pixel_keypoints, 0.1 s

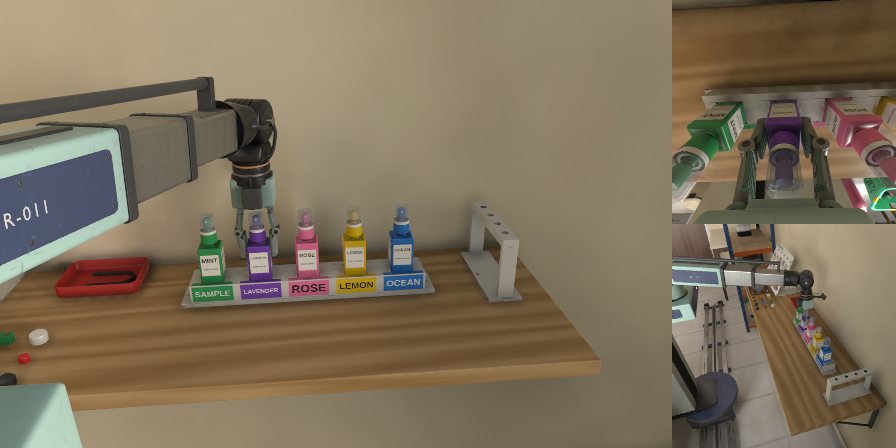R -137 41 992, 3 92 40, 100 -5 5, 40. Camera 530, -3 -91 -40

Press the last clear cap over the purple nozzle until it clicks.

R416438500401534500444532500
